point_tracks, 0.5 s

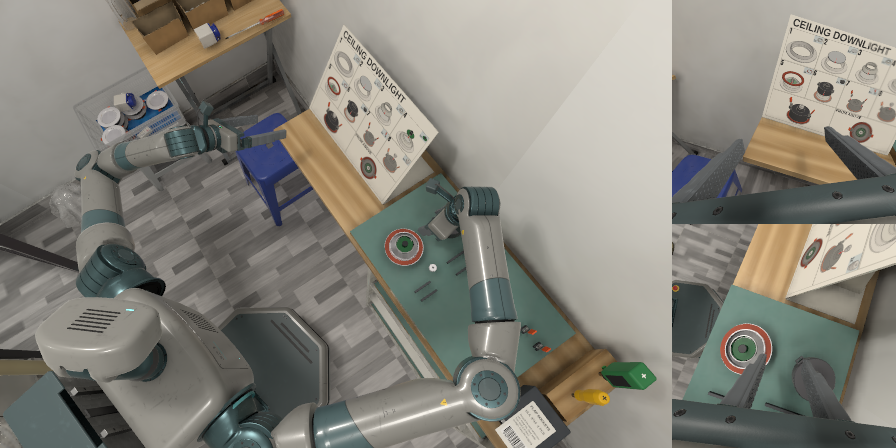R 250 -4 1064, -12 13 98, 71 -68 18, 57. L -199 -282 1177, 72 -31 62, 69 45 -57, 128. Base. Camera 1141, -6 -33 -94
0: (448.7, 214.3, 0.946)
1: (420.8, 231.5, 1.057)
2: (440.4, 211.6, 1.071)
10: (229.8, 132.6, 1.103)
11: (282.0, 134.0, 1.135)
12: (251.8, 117.9, 1.220)
base: (0.000, 0.000, 0.000)

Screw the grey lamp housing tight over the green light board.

0: (458.5, 199.4, 0.957)
1: (447.0, 229.5, 1.060)
2: (441.6, 202.1, 1.083)
10: (268.8, 156.5, 1.100)
11: (319.8, 167.1, 1.119)
12: (296.2, 138.7, 1.205)
